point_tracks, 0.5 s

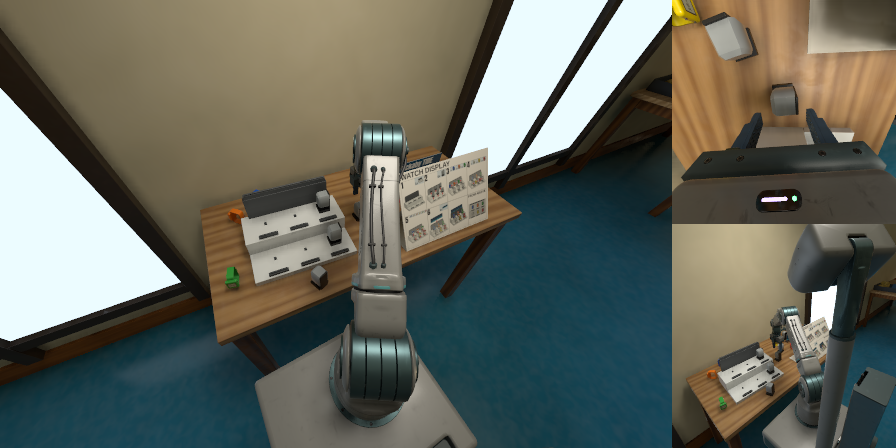R 97 -108 997, 0 67 74, 46 66 -60, 63. Base. Camera 786, 0 -67 -74
0: (361.8, 171.4, 0.908)
1: (354.1, 190.1, 1.021)
2: (364.7, 202.5, 0.972)
base: (0.000, 0.000, 0.000)

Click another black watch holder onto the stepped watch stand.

0: (362.3, 171.9, 0.911)
1: (354.5, 190.5, 1.024)
2: (365.3, 202.8, 0.975)
